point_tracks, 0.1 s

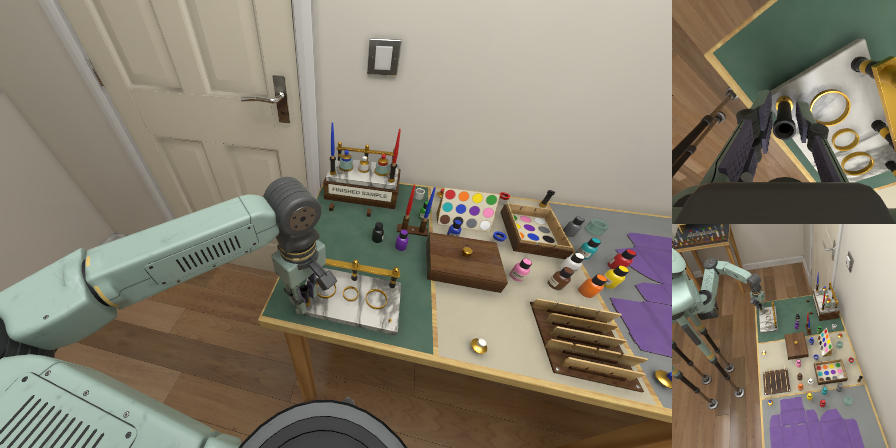R -66 153 569, 0 73 68, 71 -48 52, 27. Base. Camera 547, 0 -73 -68
0: (298.9, 258.6, 0.487)
1: (295.4, 301.8, 0.556)
2: (312.3, 288.2, 0.581)
base: (0.000, 0.000, 0.000)

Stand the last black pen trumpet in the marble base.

0: (298.7, 257.3, 0.485)
1: (295.2, 300.9, 0.554)
2: (312.2, 287.3, 0.578)
